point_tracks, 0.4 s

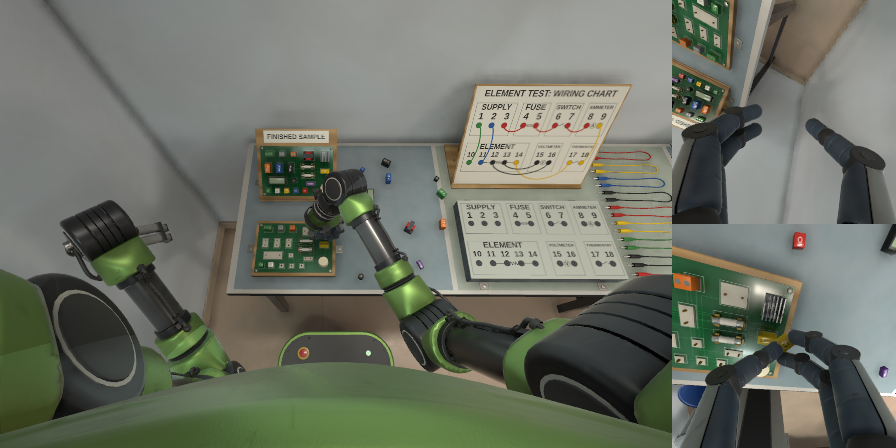R -19 31 881, 12 39 91, 94 -34 2, 0, tips 0 -10 143, 12 13 147, -12 -2 142. L -419 38 702, 2 0 100, -93 37 2, 48, tips 0 33 145, 12 -32 147, -12 -32 147. Base. Head 0 65. Camera 851, 0 -42 -91
0: (321.2, 216.3, 0.772)
1: (324.9, 235.0, 0.881)
2: (331.5, 232.6, 0.881)
3: (0.000, -0.010, 0.143)
4: (0.012, 0.013, 0.147)
5: (-0.012, -0.002, 0.142)
10: (108.5, 242.8, 0.582)
11: (134.8, 245.3, 0.702)
12: (162.4, 234.1, 0.701)
13: (0.000, 0.033, 0.145)
14: (0.012, -0.032, 0.147)
15: (-0.012, -0.032, 0.147)
base: (0.000, 0.000, 0.000)
head: (-0.002, 1.135)

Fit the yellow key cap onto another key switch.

0: (282.4, 243.9, 0.756)
1: (288.9, 258.6, 0.867)
2: (293.5, 253.0, 0.871)
3: (0.000, 0.002, 0.138)
4: (0.012, -0.007, 0.138)
5: (-0.012, -0.006, 0.140)
10: (108.4, 242.8, 0.582)
11: (134.7, 245.3, 0.702)
12: (162.3, 234.1, 0.701)
